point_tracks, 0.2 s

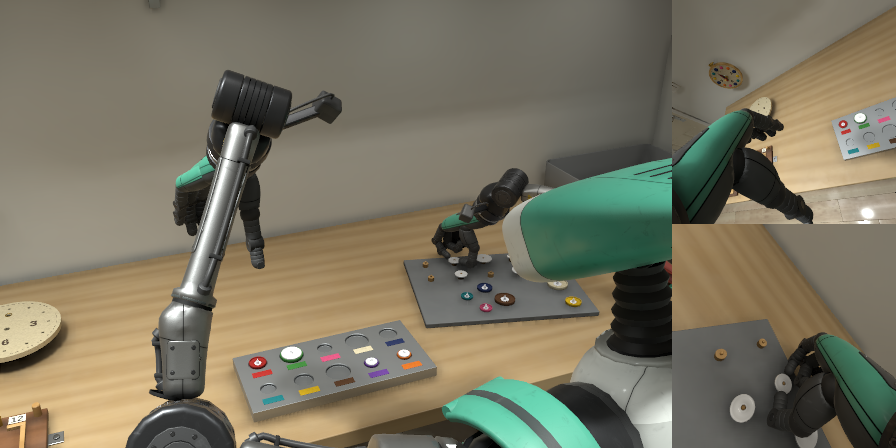R 245 81 1476, 2 90 43, -67 -31 67, 12, tips 18 27 106, 18 66 107, 6 43 75, -10 40 66, -21 39 59. L -123 19 866, 3 90 44, 57 35 -75, 96, tips 15 12 123, 21 -106 124, 4 -106 125, -13 -107 122, -28 -104 102. Base. Camera 1578, -3 -90 -44
0: (457.3, 209.1, 1.424)
1: (460.2, 264.9, 1.465)
2: (447.9, 259.4, 1.487)
3: (0.018, 0.027, 0.106)
4: (0.018, 0.066, 0.107)
5: (0.006, 0.043, 0.075)
6: (-0.010, 0.040, 0.066)
7: (-0.021, 0.039, 0.059)
10: (223.3, 144.8, 0.813)
11: (256.4, 257.3, 0.823)
12: (211.7, 222.3, 0.909)
13: (0.015, 0.012, 0.123)
14: (0.021, -0.106, 0.124)
15: (0.004, -0.106, 0.125)
16: (-0.013, -0.107, 0.122)
17: (-0.028, -0.104, 0.102)
base: (0.000, 0.000, 0.000)

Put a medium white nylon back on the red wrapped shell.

0: (457.3, 209.0, 1.424)
1: (459.4, 264.5, 1.466)
2: (448.5, 259.7, 1.486)
3: (0.018, 0.028, 0.106)
4: (0.018, 0.061, 0.107)
7: (-0.021, 0.039, 0.060)
10: (223.2, 144.9, 0.813)
11: (256.4, 257.3, 0.823)
12: (211.7, 222.4, 0.909)
